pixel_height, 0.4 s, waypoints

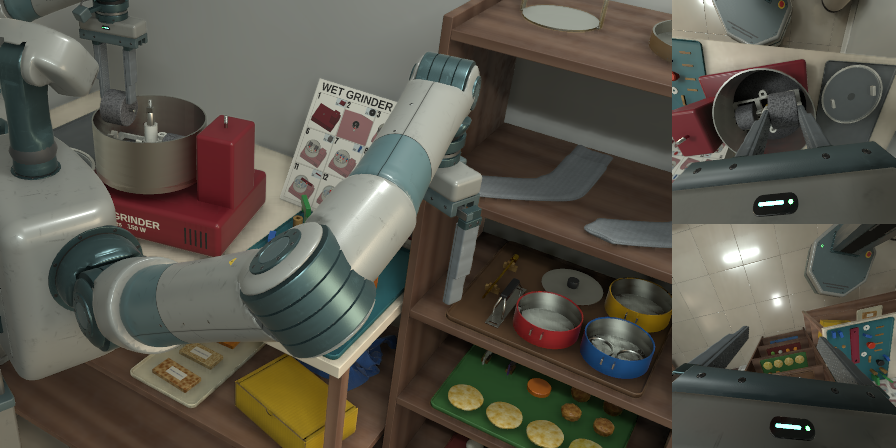R 152 626 900, 0 100 0, -60 0 80, 128. L -408 720 1603, 0 100 -1, -95 0 32, 50. Base. Camera 1012, 4 53 85, 100 -7 0

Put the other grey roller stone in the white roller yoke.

R416265386 L123102257501497500484 B500500500
